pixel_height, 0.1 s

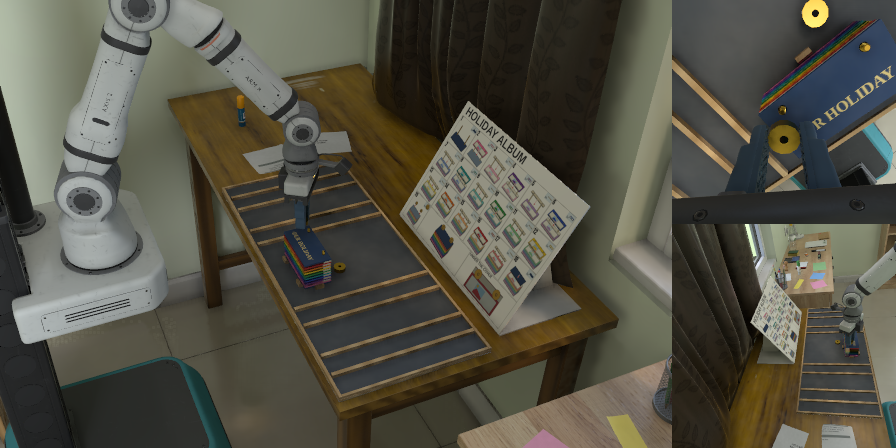R -62 1008 1353, -1 100 0, -19 0 -98, 23. Camera 1112, 0 60 80, 100 -1 0

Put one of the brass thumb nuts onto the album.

R306219102500500500477
